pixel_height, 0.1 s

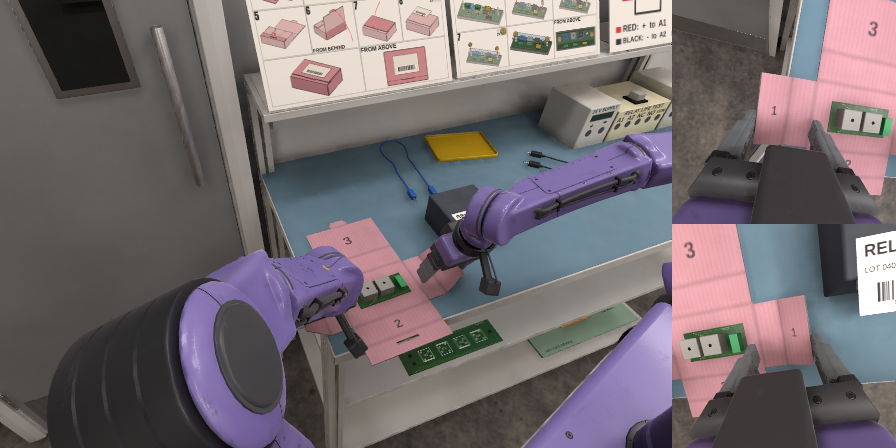R 209 604 523, -16 94 31, 92 3 39, 75. L -26 613 426, -8 91 40, 93 -8 35, 76. Base. Camera 646, 0 68 73, 100 0 0

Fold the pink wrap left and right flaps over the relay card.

R441267045496501496498 L323311031500501498498 B500500500
